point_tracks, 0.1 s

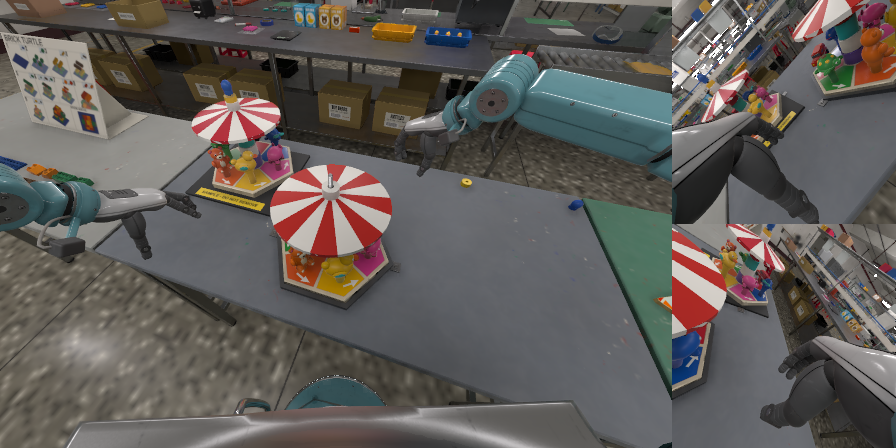R 178 -146 535, 0 60 80, -51 -69 52, 53, tips 15 13 125, 22 80 125, 4 81 125. L -342 17 467, 1 61 79, -47 70 -53, 96, tips 15 12 123, 21 -106 124, 4 -106 125. Base. Camera 487, 0 -61 -79
0: (426.0, 111.6, 0.439)
1: (420.4, 170.5, 0.516)
2: (399.5, 153.8, 0.554)
3: (0.015, 0.013, 0.125)
4: (0.022, 0.080, 0.125)
5: (0.004, 0.081, 0.125)
10: (128.5, 189.1, 0.372)
11: (145.3, 252.5, 0.436)
12: (193.4, 212.1, 0.498)
13: (0.015, 0.012, 0.123)
14: (0.021, -0.106, 0.124)
15: (0.004, -0.106, 0.125)
base: (0.000, 0.000, 0.000)

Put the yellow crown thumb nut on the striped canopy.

0: (442.9, 118.5, 0.470)
1: (434.3, 173.5, 0.545)
2: (415.6, 156.8, 0.585)
3: (0.016, 0.012, 0.125)
10: (128.6, 189.1, 0.372)
11: (145.4, 252.4, 0.436)
12: (193.4, 212.1, 0.498)
